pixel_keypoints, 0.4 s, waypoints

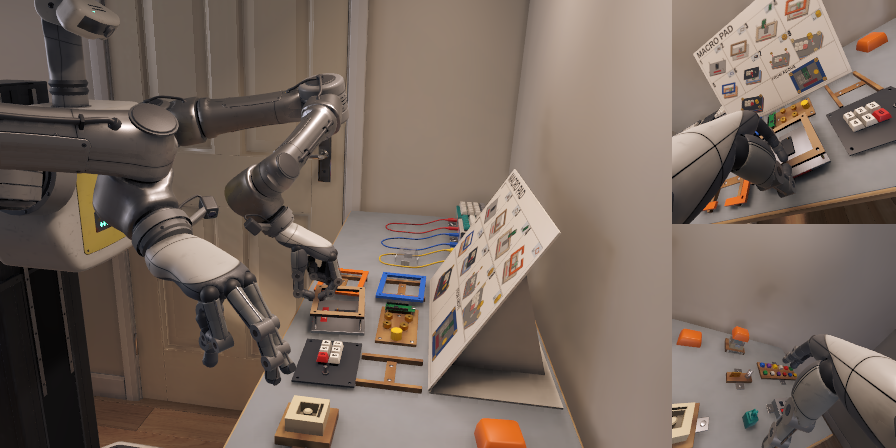R -98 143 577, 25 96 12, 67 -8 -74, 104, tips 9 -10 133, 26 112 135, 7 113 135, -11 43 72. L -38 139 1018, 2 97 25, -100 4 -7, 0, tips 18 -41 122, 19 -61 124, 7 -49 67, -11 -46 60. Base. Camera 481, 2 -95 -30

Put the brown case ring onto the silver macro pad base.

R376538500379691500442708500t500500500i500500500r499500499 L477521502t501491497i501510495m500501501r500500500 B500500500
